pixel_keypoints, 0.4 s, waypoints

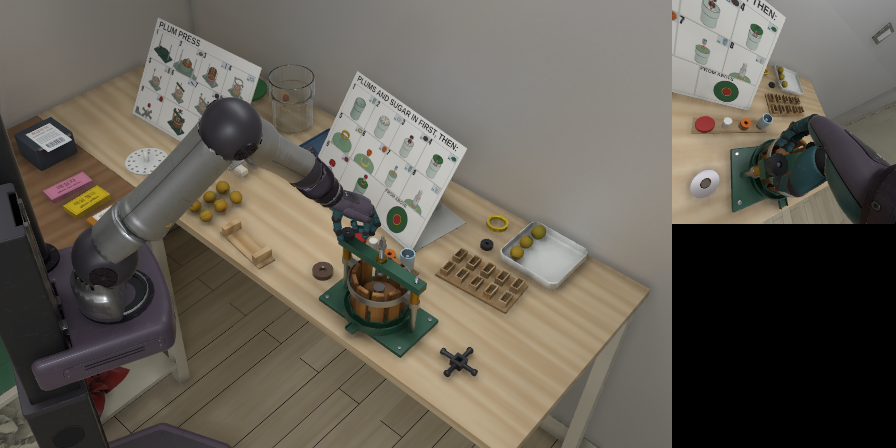R 40 18 1737, -2 73 68, 98 -11 14, 40, tips 7 16 124, 24 71 125, 6 71 126, -10 41 66, -21 39 60. Base. Camera 1391, 1 -73 -68

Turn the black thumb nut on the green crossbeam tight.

R505448502493510502515507502t509508500i500500500m500500500r500500499l500500500 B500500500
